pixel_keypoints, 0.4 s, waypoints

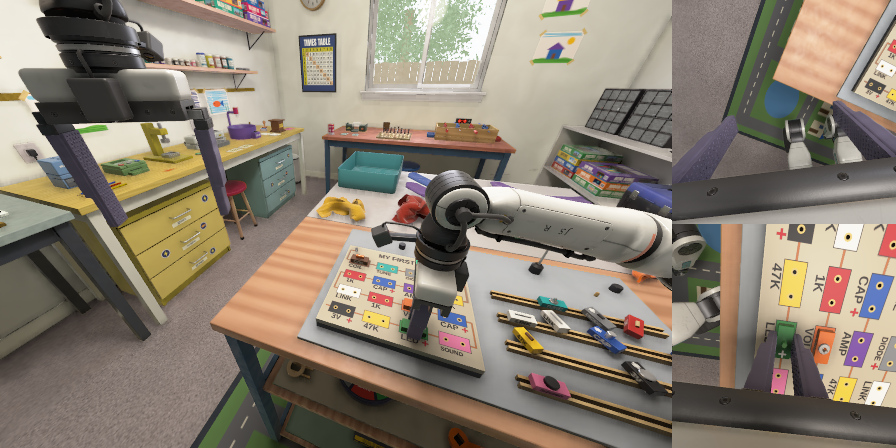R 147 189 418, 0 85 53, 33 -50 80, 19. L -236 -20 322, 0 85 53, 97 -12 19, 128. Base. Camera 430, 0 -85 -53

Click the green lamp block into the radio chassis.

R592580497577666487578632507 L296341500
